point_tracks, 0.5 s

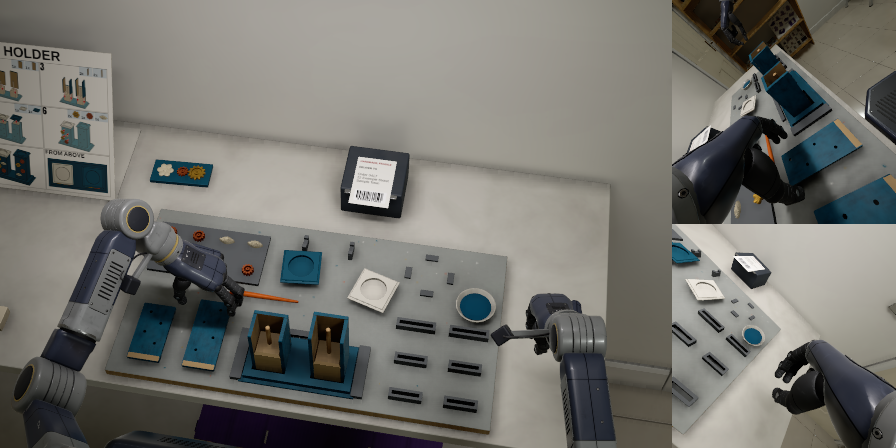R 331 190 1666, 2 58 81, 0 -81 58, 13, tips 15 33 125, 24 60 125, 6 61 125, -10 40 66, -21 39 59. L -228 139 1808, 2 58 81, -98 -14 12, 76, tips 15 -1 125, 24 -92 125, 6 -92 126, -10 -40 66, -21 -39 60. Base. Camera 1621, -2 -58 -81
0: (548.1, 300.7, 1.569)
1: (538.4, 347.9, 1.657)
2: (536.1, 330.1, 1.676)
3: (0.015, 0.033, 0.125)
4: (0.024, 0.060, 0.125)
5: (0.006, 0.061, 0.125)
6: (-0.010, 0.040, 0.066)
7: (-0.021, 0.039, 0.059)
10: (197.9, 264.3, 1.711)
11: (180.4, 297.7, 1.814)
12: (232.9, 305.6, 1.802)
13: (0.015, -0.001, 0.125)
14: (0.024, -0.092, 0.125)
15: (0.006, -0.092, 0.126)
16: (-0.010, -0.040, 0.066)
17: (-0.021, -0.039, 0.060)
base: (0.000, 0.000, 0.000)

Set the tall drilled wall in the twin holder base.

0: (547.8, 300.9, 1.570)
1: (538.1, 348.1, 1.657)
2: (535.9, 330.3, 1.677)
7: (-0.021, 0.039, 0.058)
10: (199.9, 270.2, 1.726)
11: (182.4, 303.0, 1.829)
12: (234.4, 310.8, 1.817)
16: (-0.010, -0.040, 0.065)
